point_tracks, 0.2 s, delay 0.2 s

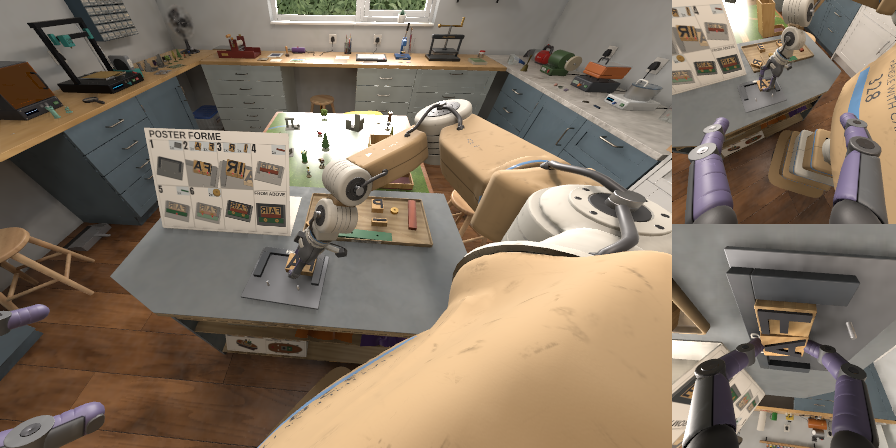R -109 101 607, -46 49 74, -16 77 -62, 45, tips 0 -31 146, 0 30 147. L -227 106 174, 48 -1 88, 84 27 -46, 126, tips 0 75 146, 0 -74 147. Base. Head -42 47. Camera 546, 0 -68 -73
0: (311.7, 241.3, 0.518)
1: (297.8, 250.3, 0.627)
2: (291.2, 271.2, 0.587)
3: (0.000, -0.031, 0.146)
4: (0.000, 0.030, 0.147)
10: (-592.4, 569.9, 0.069)
11: (70.3, 423.2, 0.140)
12: (23.6, 315.6, 0.208)
13: (0.000, 0.075, 0.146)
14: (0.000, -0.074, 0.147)
base: (0.000, 0.000, 0.000)
head: (-0.733, 0.816)

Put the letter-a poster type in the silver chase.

0: (311.6, 240.9, 0.517)
1: (298.1, 249.1, 0.627)
2: (291.0, 271.7, 0.584)
3: (0.000, -0.034, 0.146)
4: (0.000, 0.034, 0.147)
10: (-593.3, 570.7, 0.069)
11: (70.3, 423.4, 0.140)
12: (23.5, 315.6, 0.208)
